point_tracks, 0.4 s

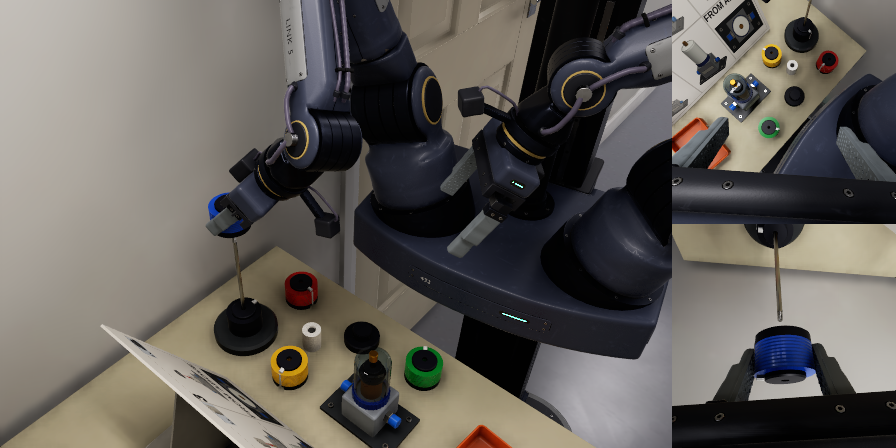R -147 -16 880, -59 35 73, -48 57 -66, 55. L 151 -12 805, -49 64 60, 5 -66 75, 110. Base. Camera 1622, 1 -75 -66
0: (274.3, 176.9, 0.793)
1: (244.5, 196.9, 0.905)
2: (212.6, 227.3, 0.855)
10: (516.6, 145.8, 0.734)
11: (450.2, 182.0, 0.854)
12: (459.1, 248.6, 0.756)
base: (0.000, 0.000, 0.000)

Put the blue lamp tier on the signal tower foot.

0: (276.7, 191.5, 0.812)
1: (244.2, 211.3, 0.921)
2: (217.1, 240.2, 0.874)
10: (516.4, 145.9, 0.733)
11: (450.1, 182.1, 0.854)
12: (459.0, 248.8, 0.756)
base: (0.000, 0.000, 0.001)
